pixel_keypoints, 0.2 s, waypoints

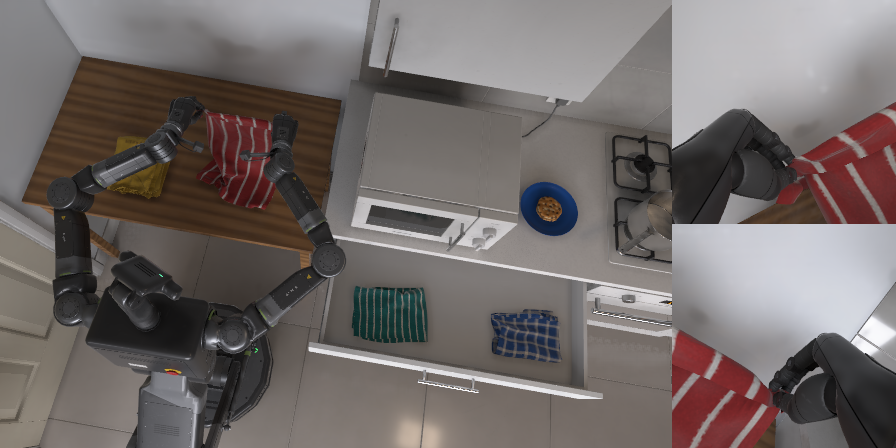R -179 -320 1553, -8 -30 95, 15 -95 -28, 0, tips 12 39 124, 24 49 125, 5 55 126, -10 43 56, -22 42 51. L -435 -364 1555, 19 -25 95, -17 95 28, 0, tips 14 -38 124, 21 -53 126, 3 -52 126, -13 -47 122, -28 -49 109. Base. Camera 2441, 5 -34 -94

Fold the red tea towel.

R444351514445348513446339512t508538480i495482491m500481489r500500500l500500500 L349326514367328512366320512t506462480i499522489m502511493r500500500l500500500 B500500500
